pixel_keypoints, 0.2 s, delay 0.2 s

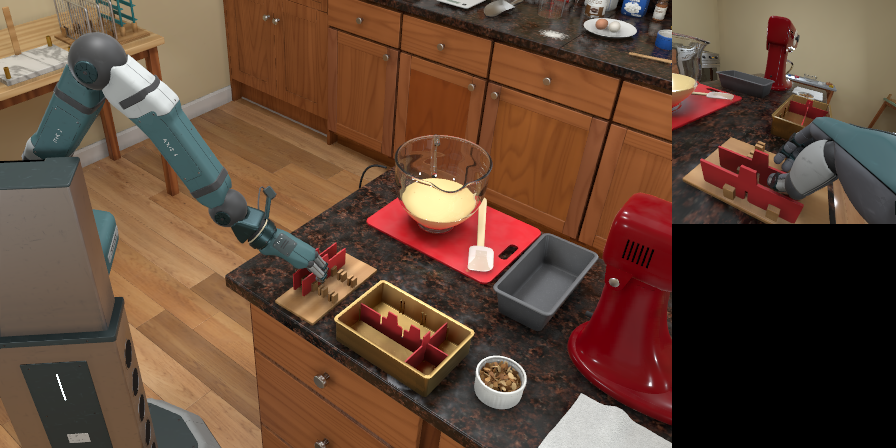R -43 97 1449, 37 49 79, 75 35 -57, 14, tips 15 32 124, 21 62 126, 4 61 125. Base. Camera 1915, 1 -80 -60

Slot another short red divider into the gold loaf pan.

R455533504472568505486578502t500500500i500500500m500501500 B500500500
